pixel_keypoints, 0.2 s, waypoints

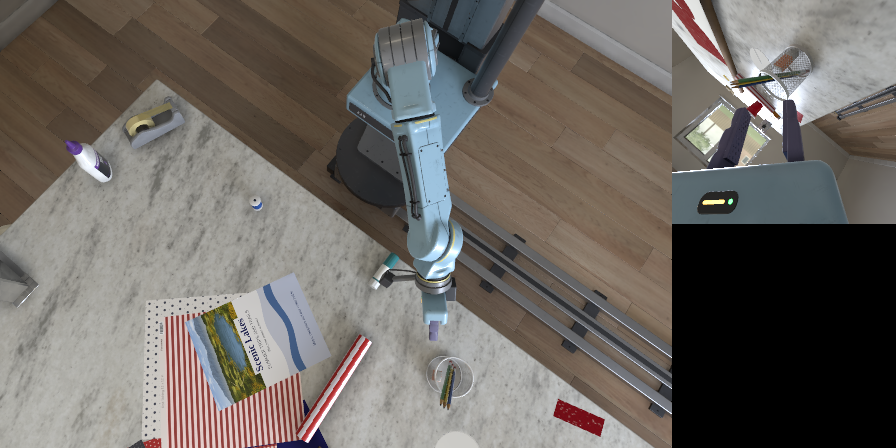R 195 191 933, 9 85 51, 11 -52 85, 40. Camera 1108, 1 -26 -96

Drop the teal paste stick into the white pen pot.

R599518530590601535572574523
